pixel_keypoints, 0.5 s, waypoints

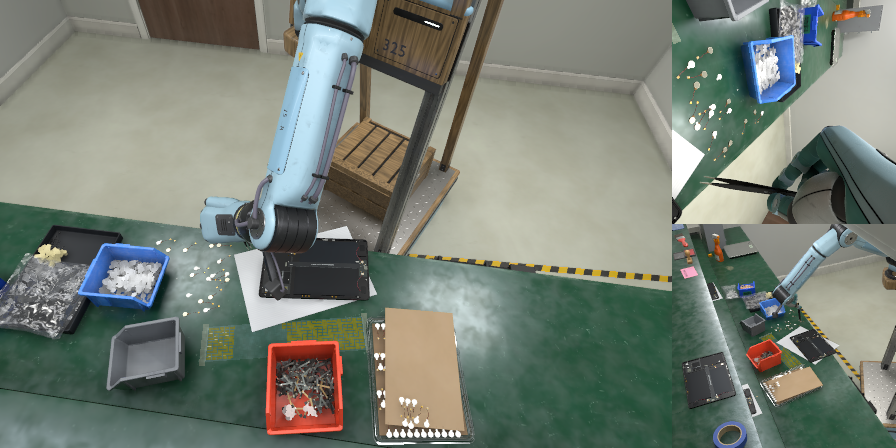R -189 -4 757, -3 -17 99, -99 11 -1, 0, tips 15 39 124, 17 55 126, 7 44 71, -10 41 63, -21 39 57. Camera 765, 4 -59 -80

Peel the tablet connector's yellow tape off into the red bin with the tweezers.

R445520499422508483413516472t500503499i501496499m500500500r500500500l500500500
